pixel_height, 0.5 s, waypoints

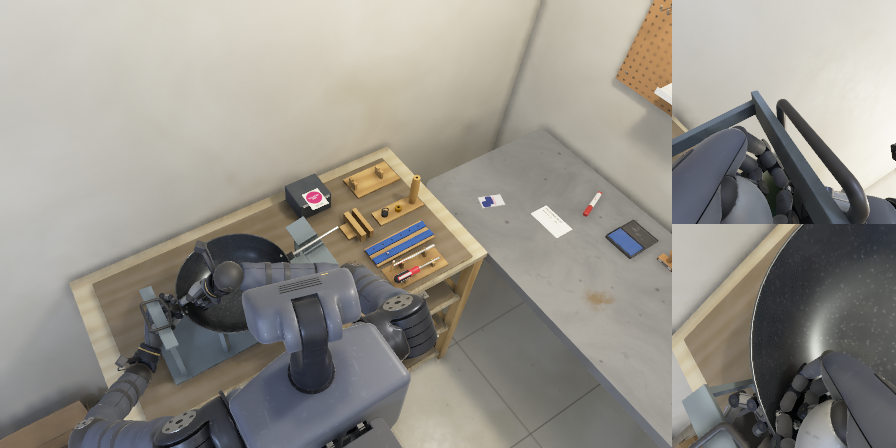R -388 1302 757, -81 49 -32, 16 71 69, 0, tips 17 37 105, 19 55 107, 7 43 70, -9 40 62, -21 39 56. L -392 1301 759, 82 -35 46, 53 14 -84, 0, tips 17 -36 106, 19 -54 107, 7 -44 65, -10 -43 57, -22 -41 52. Base. Camera 1478, 1 78 62, 100 -2 0

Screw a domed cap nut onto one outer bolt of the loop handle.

R180303179407553460500t501503499i500499500m500501498r499501497l500500499 L179301178500500500501t501497499i501504498m500500500r500500500l500500500 B500500500
